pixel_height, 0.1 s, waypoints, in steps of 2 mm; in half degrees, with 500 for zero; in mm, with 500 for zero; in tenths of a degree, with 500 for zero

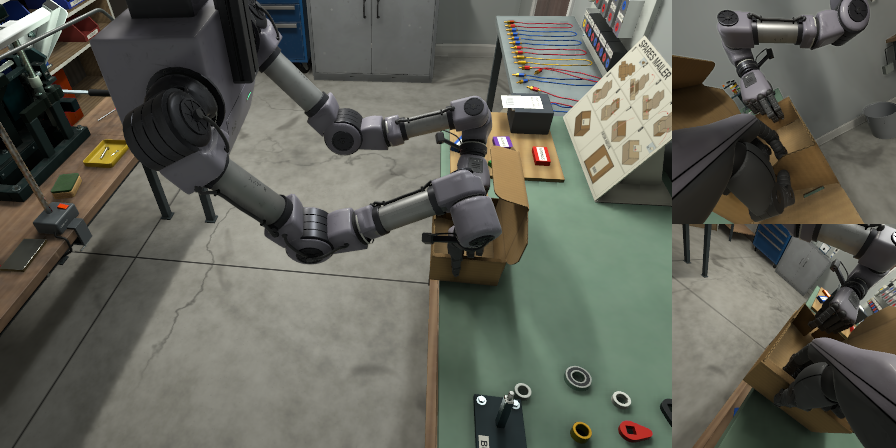R 216 774 698, 1 99 -12, 16 12 98, 7, tips 14 44 125, 22 66 124, 5 65 123, -12 44 55, -28 41 51. L 253 781 892, -17 96 -24, 9 25 96, 0, tips 15 -36 108, 21 -50 109, 5 -45 63, -12 -43 56, -28 -40 50. Base. Camera 1660, -4 67 74, 100 5 0

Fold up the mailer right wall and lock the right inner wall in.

R452273434501504505493t502520493i500501500m500500500r500499501l500499501 L454212437500499500500t503493498i499508495m500500500r500500500l500501501 B500500500
